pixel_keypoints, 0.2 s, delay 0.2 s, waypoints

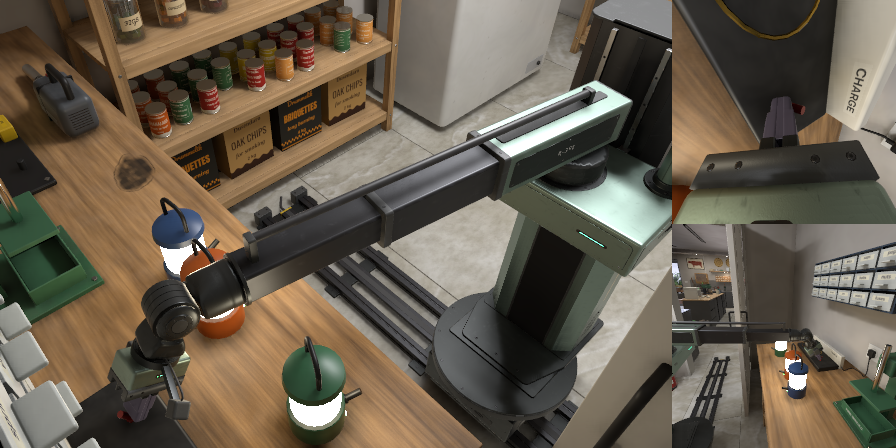R -301 275 847, -39 85 35, -63 4 -78, 0. Camera 1751, -1 -70 -72

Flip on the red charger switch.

R321676491306764494292771489
